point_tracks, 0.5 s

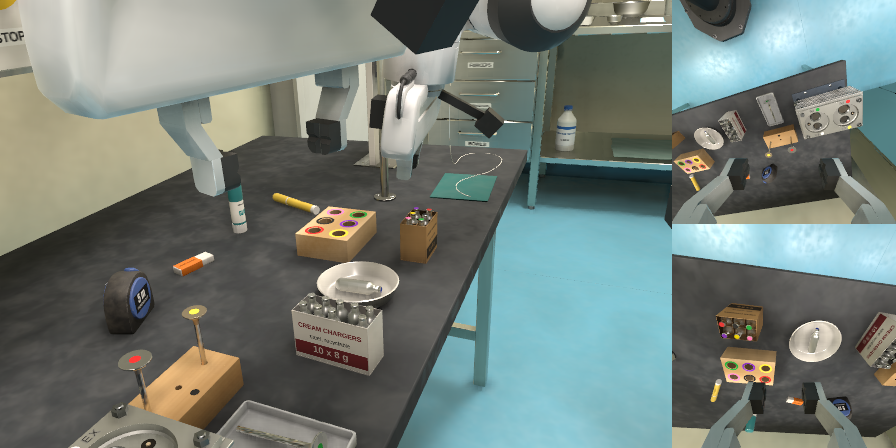R 94 -79 699, -4 90 43, -31 40 -86, 32. L -31 -40 277, 6 92 40, -67 33 -66, 62. Camera 1075, -6 -92 -39
0: (417.6, 68.1, 0.647)
1: (411.1, 156.7, 0.722)
2: (403.4, 168.6, 0.677)
10: (244.1, -127.8, 0.229)
11: (209.1, 166.3, 0.250)
12: (328.7, 128.0, 0.304)

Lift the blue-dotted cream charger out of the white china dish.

0: (390.3, 137.1, 0.631)
1: (378.1, 218.6, 0.708)
2: (366.2, 234.5, 0.664)
10: (221.7, -77.6, 0.246)
11: (179.6, 187.3, 0.278)
12: (323.1, 158.2, 0.309)
